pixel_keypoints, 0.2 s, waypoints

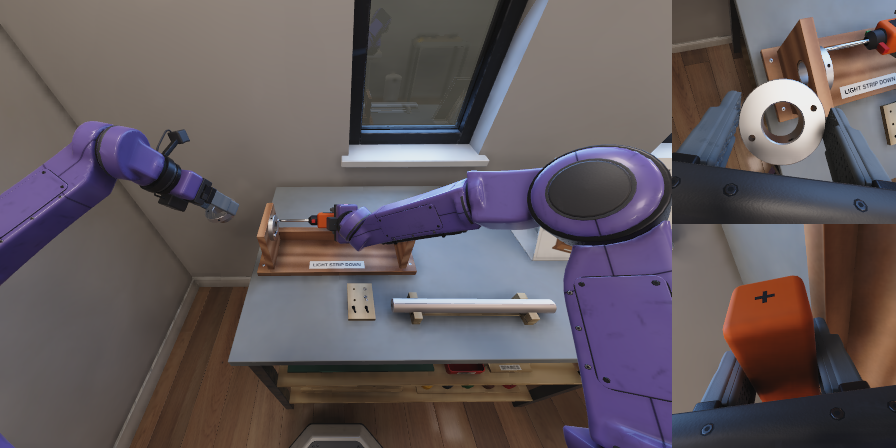R -1 -13 707, -26 -11 96, 1 99 12, 46. L -268 -43 555, 33 32 89, 90 17 -39, 71. Base. Head 0 45. Camera 606, 0 -71 -71

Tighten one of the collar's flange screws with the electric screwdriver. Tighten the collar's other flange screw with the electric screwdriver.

R509499498496478499497506497 L333433501395474504370468497 B500500500
